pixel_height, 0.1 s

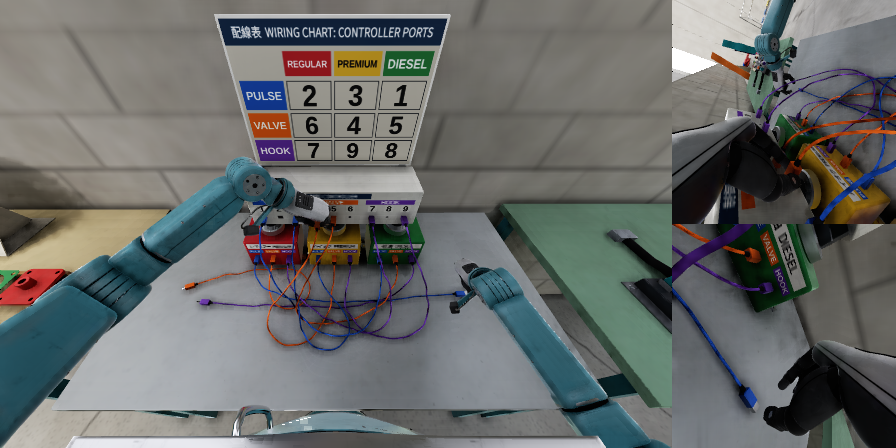R 386 599 330, 43 90 3, -7 0 100, 16, tips 15 25 124, 15 69 125, 7 43 74. L -51 420 408, 3 90 43, -100 0 6, 2, tips 16 -36 124, 16 -61 125, 6 -45 62. Base. Head 0 46. Camera 663, 0 72 69, 100 0 0

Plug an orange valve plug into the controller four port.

R466284064500500500501t500500500i500500500m500500499 L315221244501507500498t500490497i501510497m500500500 B500500500
